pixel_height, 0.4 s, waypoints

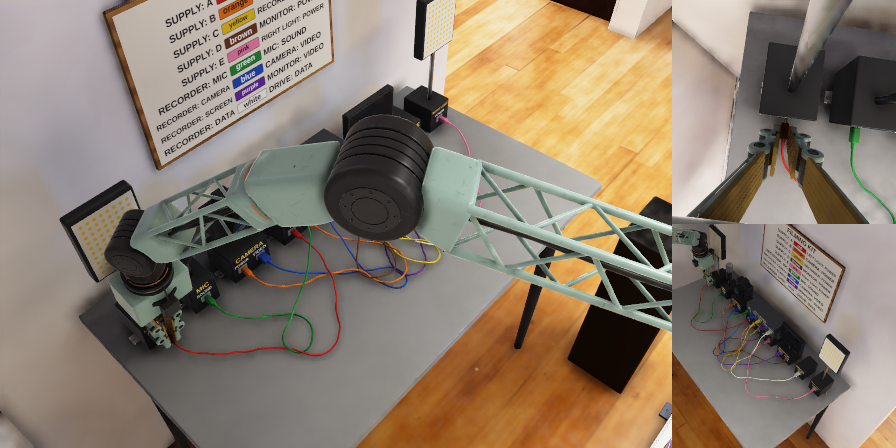R -401 1110 720, -11 99 12, 70 -1 72, 12. Base. Camera 1168, -3 74 67, 100 4 0

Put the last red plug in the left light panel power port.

R165331056500500501488 B500500500
